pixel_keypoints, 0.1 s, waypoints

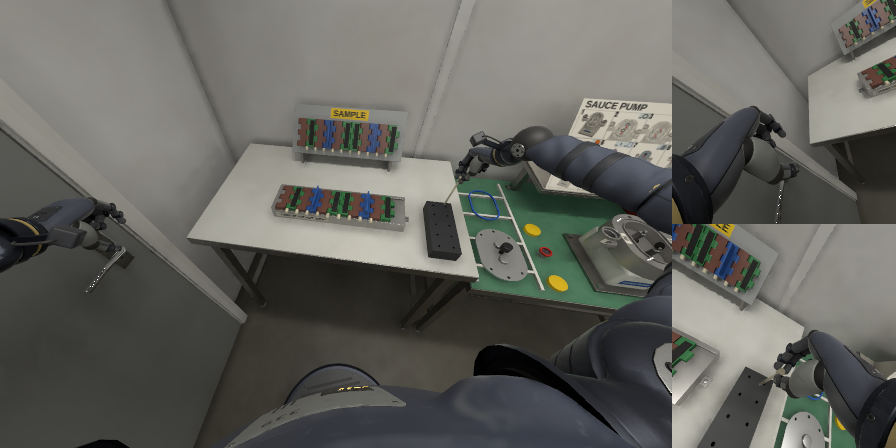R 395 -145 711, -17 59 79, 15 -78 61, 5, tips 15 36 124, 24 55 125, 6 56 125, -10 41 61, -21 40 55. L -451 18 466, -5 39 92, 19 91 -38, 29, tips 15 -17 125, 15 -77 125, 6 -44 74, -10 -40 66, -22 -39 60. Base. Head -11 52. Camera 665, 0 -62 -79

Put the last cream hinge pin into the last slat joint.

R625383454608438460607433453t501505498i499498499m500498499r500499501l500500500 L217470499280526502284497497t500500500i500500500m500500500r500500500l500500500 B500500500 E501500
